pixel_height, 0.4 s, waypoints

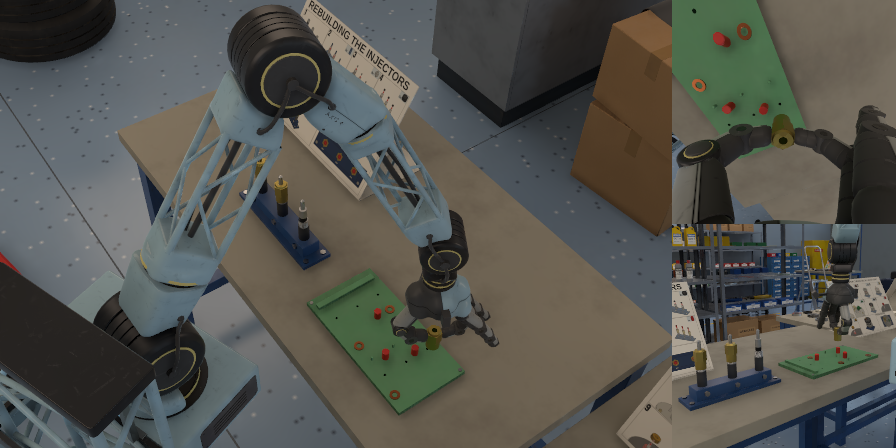R 190 1357 936, 5 100 1, 99 -5 16, 22, tips 0 -25 158, 30 105 172, 0 20 160, -30 105 172. Camera 1434, 0 74 67, 100 0 0

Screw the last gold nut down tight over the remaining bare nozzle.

R395288117499473501485t500505498i500504498m500491497r500495503
